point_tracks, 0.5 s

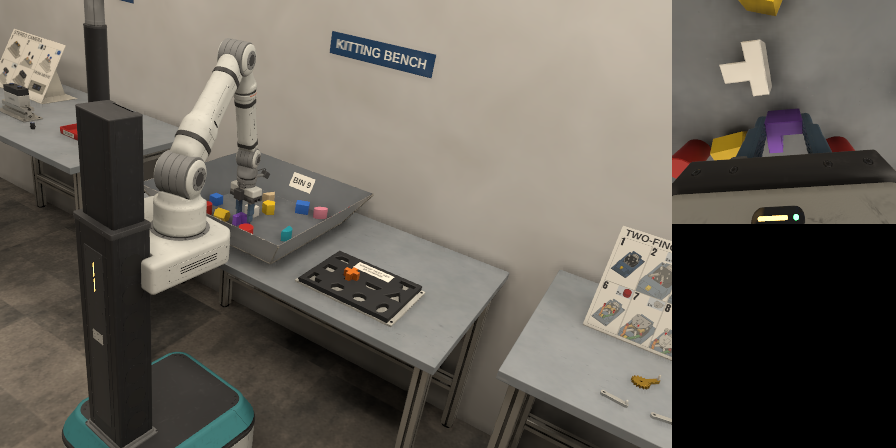R -328 -29 2028, -13 89 43, 80 36 -49, 43. Base. Camera 945, 13 -89 -44
0: (245.5, 184.1, 1.976)
1: (237.1, 211.9, 2.044)
2: (249.7, 218.1, 2.013)
base: (0.000, 0.000, 0.000)

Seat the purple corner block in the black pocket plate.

0: (246.9, 177.0, 1.960)
1: (239.3, 205.8, 2.025)
2: (250.0, 210.9, 2.000)
